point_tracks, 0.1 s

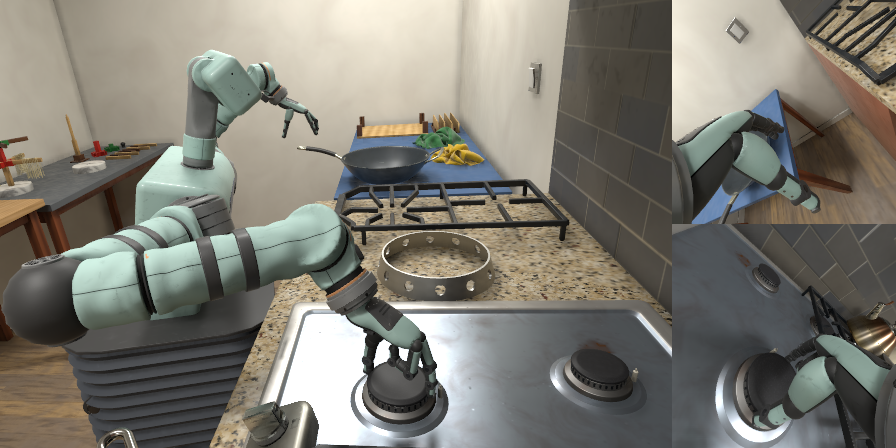R 79 193 565, 7 92 38, 84 15 -53, 51, tips 12 -4 104, 12 81 105, 6 38 53. L -112 -282 1402, 7 92 38, -98 13 -12, 81, tips 13 10 103, 18 -89 104, 3 -90 105. Base. Camera 547, -7 -92 -38
0: (396.1, 294.5, 0.519)
1: (373.5, 367.7, 0.583)
2: (424.8, 386.4, 0.546)
3: (0.012, -0.004, 0.104)
4: (0.012, 0.081, 0.105)
5: (0.006, 0.038, 0.053)
10: (294.8, 92.7, 1.357)
11: (282.9, 134.2, 1.396)
12: (315.0, 130.8, 1.408)
13: (0.013, 0.010, 0.103)
14: (0.018, -0.089, 0.104)
15: (0.003, -0.090, 0.105)
base: (0.000, 0.000, 0.000)

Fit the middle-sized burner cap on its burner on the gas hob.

0: (394.0, 294.3, 0.520)
1: (376.8, 369.2, 0.580)
2: (416.8, 383.9, 0.551)
3: (0.013, 0.013, 0.105)
4: (0.013, 0.064, 0.106)
10: (294.9, 92.8, 1.357)
11: (282.9, 134.2, 1.397)
12: (315.0, 130.8, 1.408)
base: (0.000, 0.000, 0.001)
